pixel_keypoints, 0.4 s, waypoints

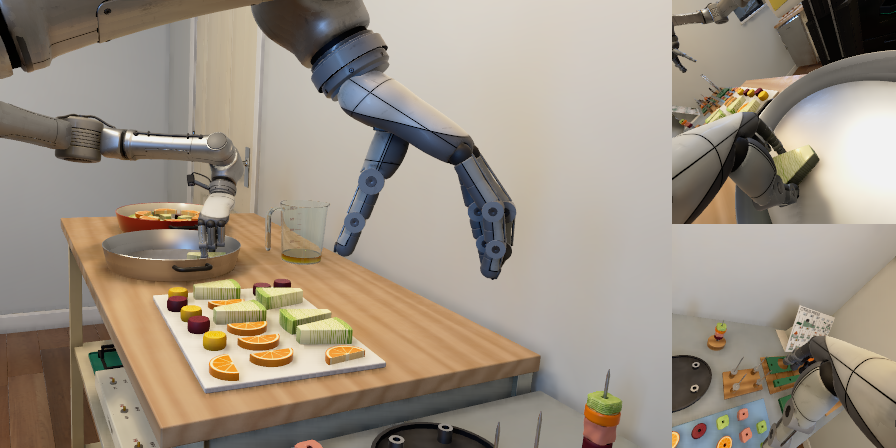R 69 21 518, -7 98 19, 96 11 -25, 104, tips 9 -10 133, 25 112 135, 7 113 135, -11 113 131. L -297 74 1418, -7 98 19, 0 -19 98, 27, tips 14 -21 134, 17 -80 135, 7 -48 68, -11 -47 60. Base. Camera 385, 7 -98 -19

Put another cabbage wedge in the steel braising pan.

R593322500 L376440488376512491372520485t500501500i500499500m500500501r500501501 B500500500
